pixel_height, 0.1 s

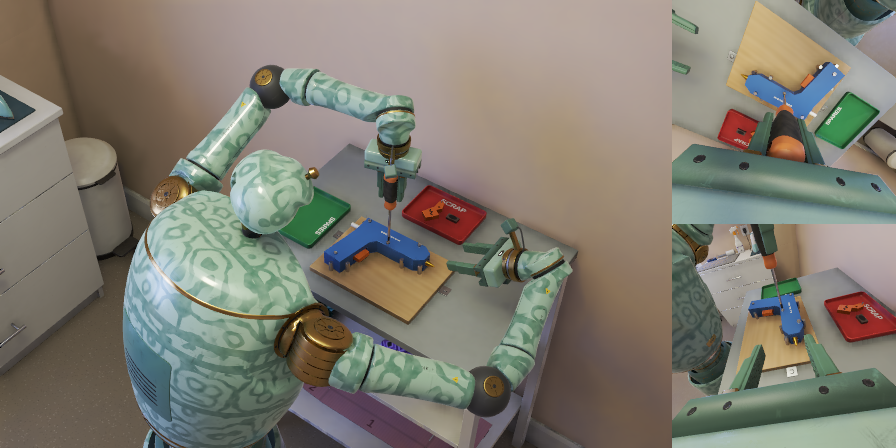R 261 1391 1312, -73 41 55, 60 1 80, 56. L 114 1311 1425, 0 100 -1, -94 0 34, 30. Base. Camera 1514, 0 70 71, 100 0 0

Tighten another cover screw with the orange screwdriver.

R460256123 L389192203500440501470 B500500500
